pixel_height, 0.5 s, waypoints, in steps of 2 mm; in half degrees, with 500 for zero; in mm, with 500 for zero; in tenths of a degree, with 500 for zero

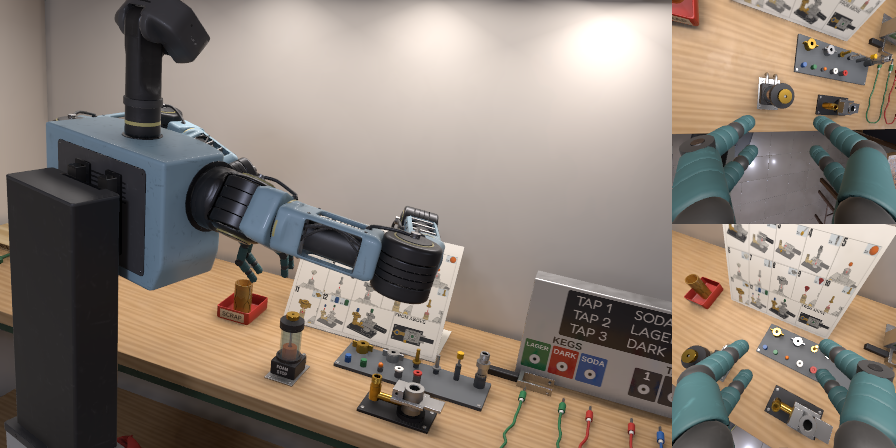R 193 595 1409, -5 77 64, 100 0 7, 72, tips 19 -44 131, 19 44 131, -19 44 131, -19 -44 131. L -77 605 1402, 38 92 6, 89 -36 -27, 60, tips 19 38 131, 19 -38 131, -19 -37 131, -19 37 131. Base. Camera 1730, 4 33 94, 99 -11 0

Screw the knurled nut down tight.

done
